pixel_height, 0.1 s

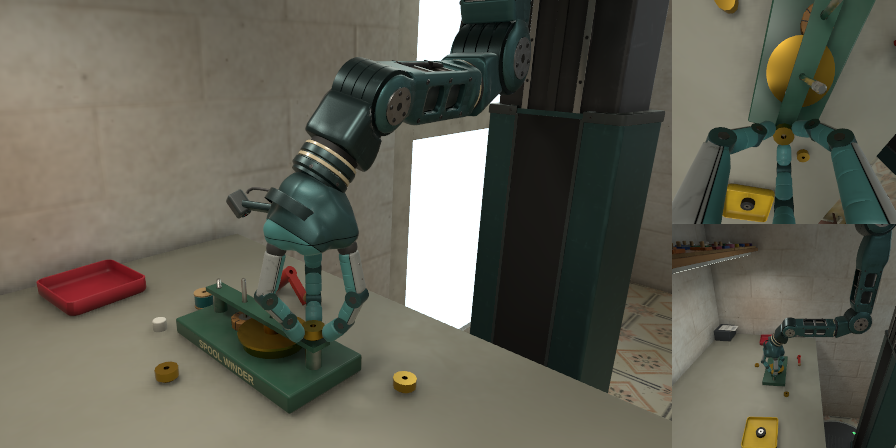R -24 263 474, 0 100 0, 85 0 53, 23, tips 0 -20 152, 17 10 153, -17 10 153. Base. Camera 340, 0 31 95, 100 0 0

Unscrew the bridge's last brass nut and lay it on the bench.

R313321078500547500504t500497500i502501499m498501499
